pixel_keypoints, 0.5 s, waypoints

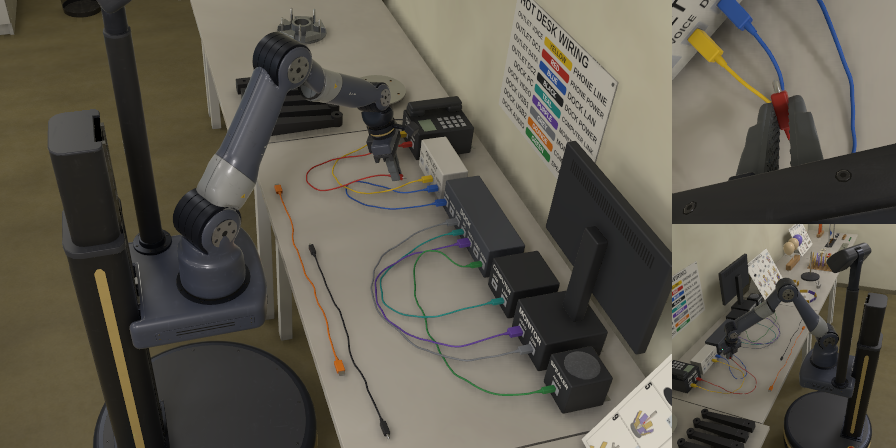R 150 -126 2011, 29 78 56, -23 62 -75, 11. Base. Camera 1280, 2 -76 -65

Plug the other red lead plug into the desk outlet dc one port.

R559344540570392543571399547 B500500500
